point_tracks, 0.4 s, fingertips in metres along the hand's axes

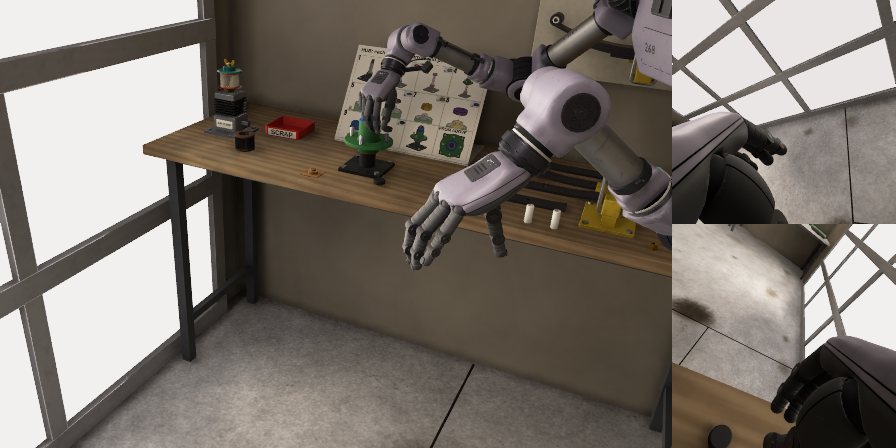R 111 -247 1631, -4 90 44, -64 32 -70, 17, tips 15 31 124, 22 63 125, 5 63 125, -11 40 66, -27 38 59. L 155 33 827, -4 90 44, 99 -2 12, 96, tips 15 12 123, 26 -105 124, 5 -106 125, -16 -106 122, -40 -102 103. Base. Camera 644, 4 -90 -44
0: (382.3, 78.5, 1.577)
1: (383.1, 124.0, 1.644)
2: (374.5, 127.1, 1.618)
3 thumb: (0.015, 0.031, 0.124)
4 index: (0.022, 0.063, 0.125)
5 middle: (0.005, 0.063, 0.125)
6 ring: (-0.011, 0.040, 0.066)
7 little: (-0.027, 0.038, 0.059)
10: (467.8, 161.2, 0.773)
11: (498.8, 247.8, 0.834)
12: (411.4, 249.6, 0.820)
13 thumb: (0.015, 0.012, 0.123)
14 index: (0.026, -0.105, 0.124)
15 middle: (0.005, -0.106, 0.125)
16 ring: (-0.016, -0.106, 0.122)
17 little: (-0.040, -0.102, 0.103)
base: (0.000, 0.000, 0.000)

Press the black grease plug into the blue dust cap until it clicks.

0: (385.0, 114.2, 1.597)
1: (384.6, 155.9, 1.675)
2: (374.1, 162.2, 1.631)
3 thumb: (0.015, 0.021, 0.124)
4 index: (0.023, 0.072, 0.125)
5 middle: (0.005, 0.072, 0.125)
7 little: (-0.027, 0.038, 0.060)
10: (468.2, 161.3, 0.773)
11: (499.3, 248.0, 0.833)
12: (411.8, 249.8, 0.819)
